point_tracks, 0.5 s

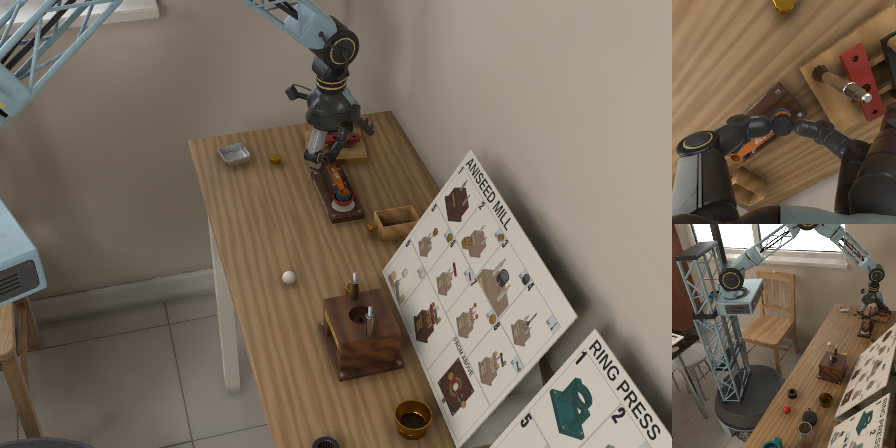R -13 -138 1894, -2 77 64, 49 -55 67, 26, tips 0 -27 158, 30 125 157, 0 21 160, -30 125 157. Camera 1156, 1 -77 -64
0: (329.8, 110.1, 1.817)
1: (323.6, 163.4, 1.878)
2: (334.3, 152.7, 1.909)
3: (0.000, -0.027, 0.158)
4: (0.030, 0.125, 0.157)
5: (0.000, 0.021, 0.160)
6: (-0.030, 0.125, 0.157)

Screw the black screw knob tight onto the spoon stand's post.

0: (330.0, 110.6, 1.817)
1: (323.8, 160.6, 1.887)
2: (334.4, 156.9, 1.899)
3: (0.000, -0.012, 0.151)
4: (0.030, 0.110, 0.168)
5: (0.000, 0.000, 0.148)
6: (-0.030, 0.111, 0.168)
